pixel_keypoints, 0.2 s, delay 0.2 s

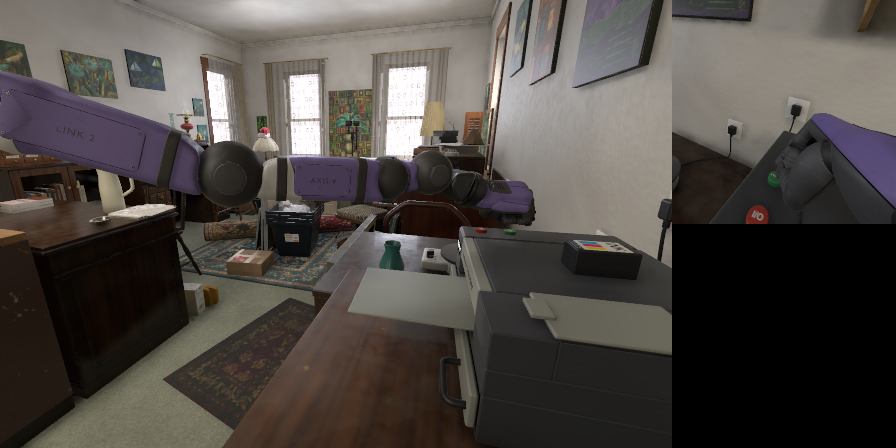R 360 -7 657, 47 63 62, 88 -32 -35, 0, tips 22 45 80, 18 50 119, 6 36 87, -9 31 78, -20 32 71. Base. Camera 370, -1 -96 -28

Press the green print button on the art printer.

R664437503669501503679496503t500500501i500500500m500500499r500500500l500500500 B500500500
